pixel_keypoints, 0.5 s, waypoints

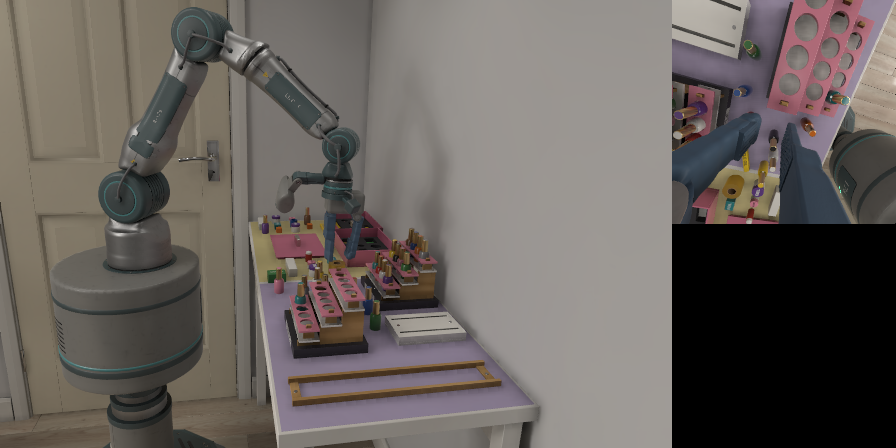R -9 70 1146, -8 96 26, -98 -3 -21, 30. Base. Camera 1305, 3 -96 -28

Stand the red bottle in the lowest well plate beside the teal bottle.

R518491550524562549504563550 B500500500
